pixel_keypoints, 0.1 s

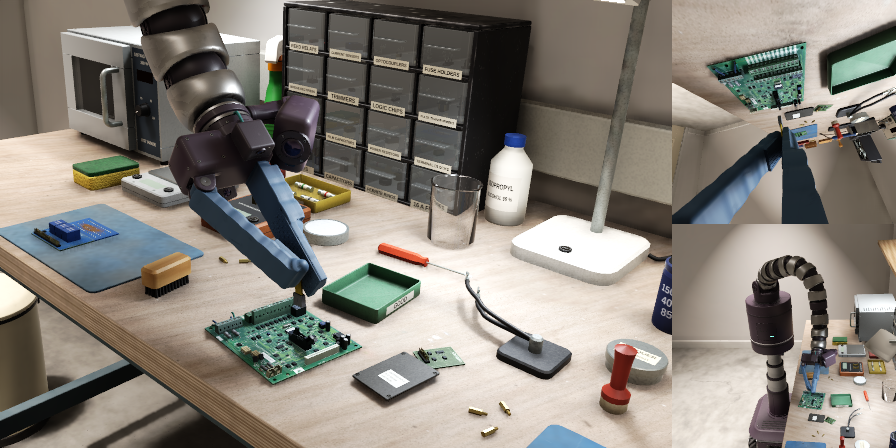R -28 55 698, 48 81 -33, 79 -22 57, 0. Camera 394, 5 -93 -37

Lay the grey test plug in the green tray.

R423427504473569511486562508
